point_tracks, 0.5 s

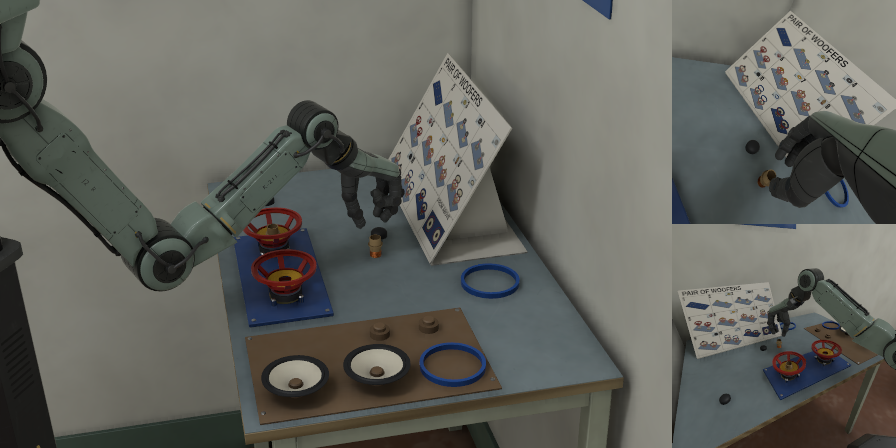R 66 -17 1943, 7 87 49, 83 -32 46, 29, tips 19 32 149, 31 80 150, 8 80 150, -13 48 79. Base. Camera 999, -5 -88 -48
0: (366.6, 156.7, 1.884)
1: (359.5, 218.1, 1.932)
2: (380.3, 209.8, 1.954)
3: (0.019, 0.032, 0.149)
4: (0.031, 0.080, 0.150)
5: (0.008, 0.080, 0.150)
6: (-0.013, 0.048, 0.079)
base: (0.000, 0.000, 0.000)

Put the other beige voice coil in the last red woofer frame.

0: (369.2, 166.1, 1.892)
1: (362.7, 226.9, 1.940)
2: (383.5, 218.4, 1.962)
3: (0.019, 0.033, 0.149)
5: (0.008, 0.081, 0.150)
